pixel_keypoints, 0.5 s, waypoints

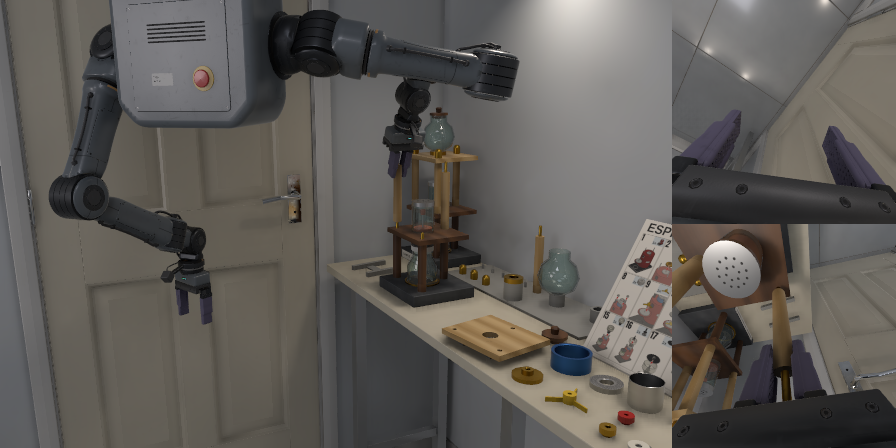R 161 -138 1651, -13 83 54, -92 10 -37, 21. L -381 244 1699, 2 97 22, -74 -14 66, 94. Base. Camera 1357, -2 -97 -22

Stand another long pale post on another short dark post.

R568365502563426499556427504 L356570500 B500500500
